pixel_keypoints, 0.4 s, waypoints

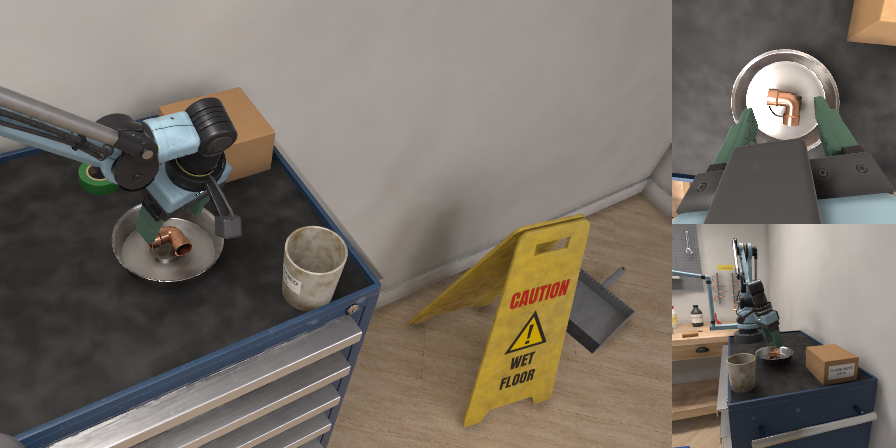R -219 -9 973, -38 45 81, 66 -48 58, 68. Camera 1784, 16 -67 -73

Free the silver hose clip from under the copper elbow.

R353467544308552541359506539
